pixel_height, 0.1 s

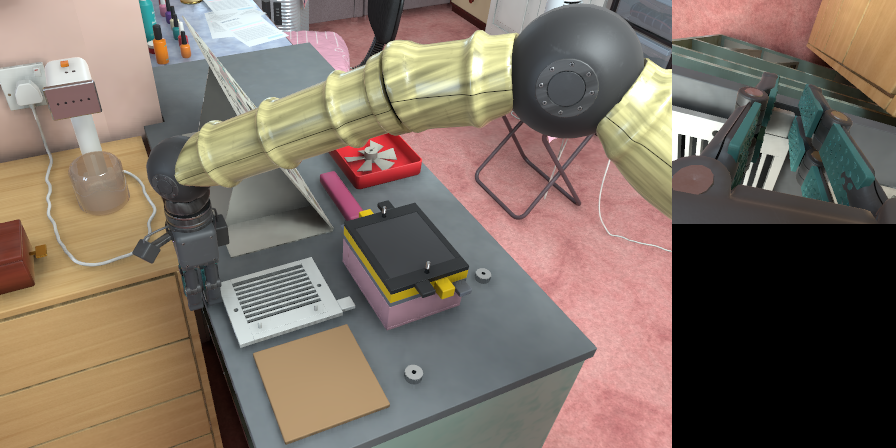R -197 678 623, -1 100 0, -40 0 92, 21. Base. Camera 705, 1 65 76, 100 -2 0

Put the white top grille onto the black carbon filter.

R199272066500498499479 B500500500
